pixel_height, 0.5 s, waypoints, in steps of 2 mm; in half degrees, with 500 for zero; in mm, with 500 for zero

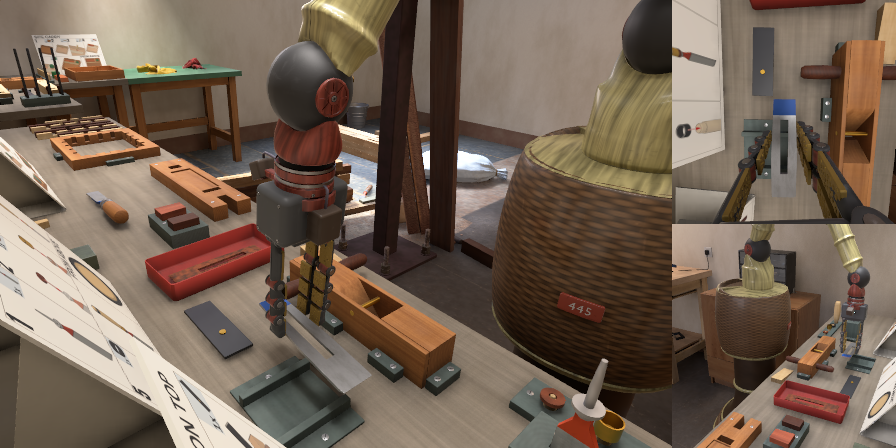R -46 339 453, -8 99 6, 72 1 69, 40. Camera 1209, 1 43 90, 100 -2 0

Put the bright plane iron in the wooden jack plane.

R316200481543495552490
